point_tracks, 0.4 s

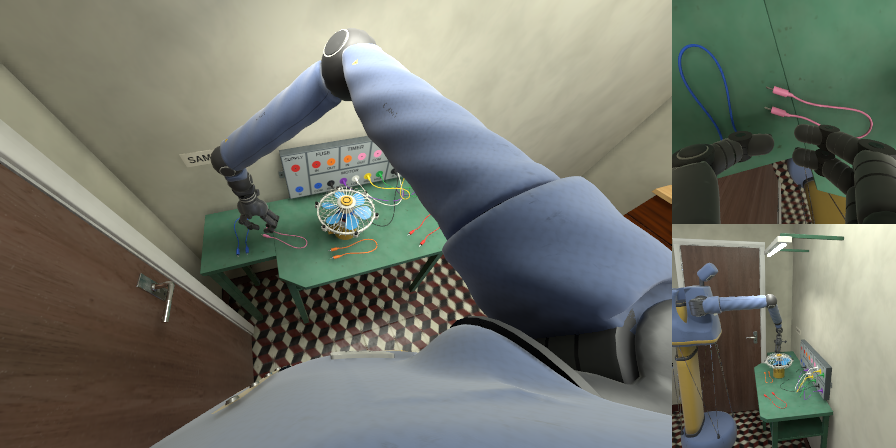R -310 21 949, 3 63 78, 100 4 -7, 22, tips 0 -23 158, 15 21 160, -15 21 160. Base. Head -12 53. Camera 854, 0 -60 -80
0: (252.7, 208.7, 0.855)
1: (256.9, 227.7, 0.950)
2: (266.5, 228.1, 0.947)
3: (0.000, -0.023, 0.158)
4: (0.015, 0.021, 0.160)
5: (-0.015, 0.021, 0.160)
base: (0.000, 0.000, 0.000)
head: (-0.218, 0.918)

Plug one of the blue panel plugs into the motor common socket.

0: (236.7, 223.1, 0.871)
1: (241.7, 241.7, 0.961)
2: (251.6, 239.8, 0.967)
3: (0.000, -0.023, 0.159)
